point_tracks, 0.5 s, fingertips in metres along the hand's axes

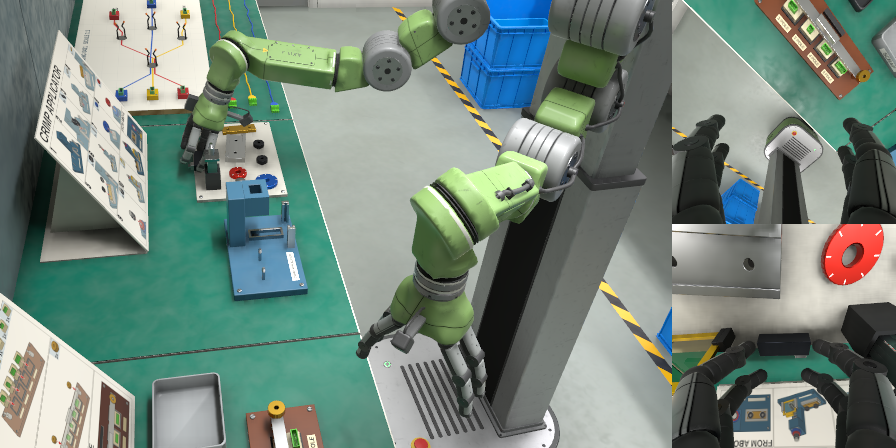R -314 -154 1512, -43 73 52, 15 63 -76, 63, tips 18 -39 147, 18 40 147, -18 28 146, -18 -28 146. L 107 184 876, -6 78 63, -82 -40 41, 126, tips 18 74 147, 18 -74 147, -18 -74 147, -18 74 147. Base. Camera 1681, 7 -78 -62
0: (210.2, 107.8, 1.449)
1: (191.9, 142.3, 1.544)
2: (191.6, 163.4, 1.481)
3 thumb: (0.018, -0.039, 0.147)
4 index: (0.018, 0.040, 0.147)
5 middle: (-0.018, 0.028, 0.146)
6 ring: (-0.018, -0.028, 0.146)
10: (433.5, 301.2, 0.801)
11: (370.5, 340.9, 0.906)
12: (470.8, 396.5, 0.847)
13 thumb: (0.018, 0.074, 0.147)
14 index: (0.018, -0.074, 0.147)
15 middle: (-0.018, -0.074, 0.147)
16 ring: (-0.018, 0.074, 0.147)
base: (0.000, 0.000, 0.000)

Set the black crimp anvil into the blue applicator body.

0: (210.1, 103.9, 1.443)
1: (191.6, 138.5, 1.539)
2: (191.4, 160.3, 1.474)
3 thumb: (0.018, -0.041, 0.147)
4 index: (0.018, 0.041, 0.146)
5 middle: (-0.018, 0.041, 0.147)
6 ring: (-0.018, -0.040, 0.146)
10: (433.5, 301.3, 0.801)
11: (370.5, 341.1, 0.906)
12: (470.8, 396.7, 0.847)
